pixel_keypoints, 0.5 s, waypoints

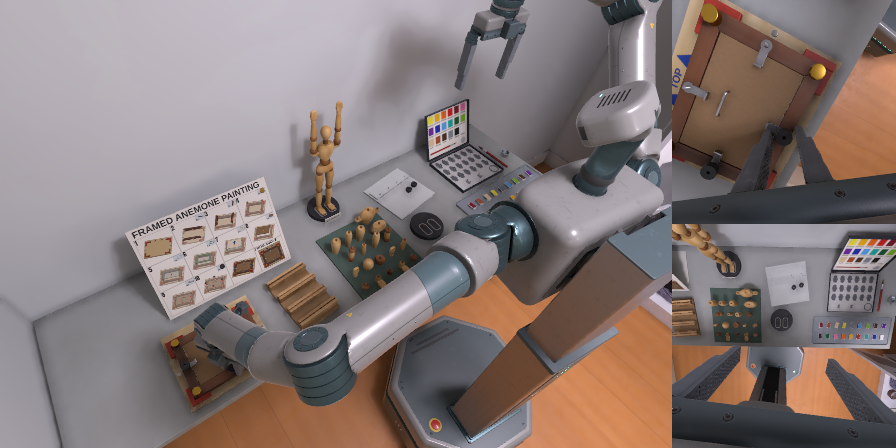R 377 -379 1045, -4 65 76, 89 -32 33, 128. L -278 384 1076, -5 64 76, 94 29 -19, 34. Base. Camera 1132, 5 -65 -76

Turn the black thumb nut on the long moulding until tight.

R659212500 L389684500404700518389723481 B500500500
